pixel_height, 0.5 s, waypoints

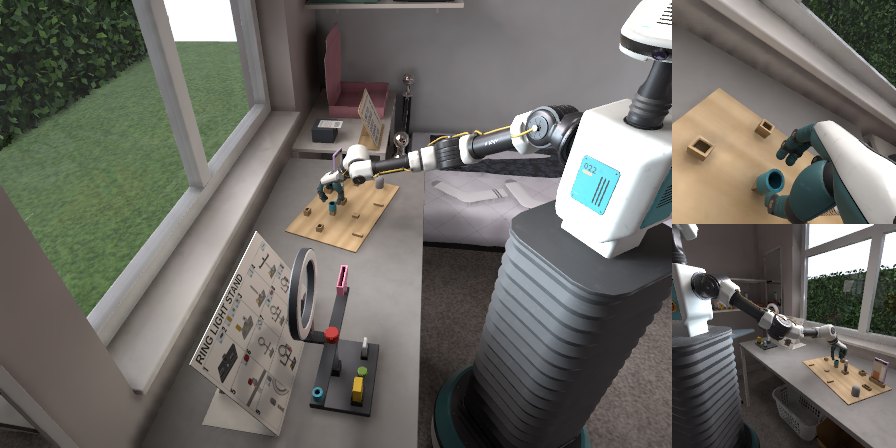R -58 925 1298, 0 100 0, -89 0 46, 41, tips 15 19 124, 23 75 125, 6 75 125, -10 40 66, -21 39 60. Base. Camera 1002, -3 63 78, 100 4 0

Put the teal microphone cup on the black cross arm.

R331203058500500500501t500499500i500500500m500500500r500500500l500500500 B501499500
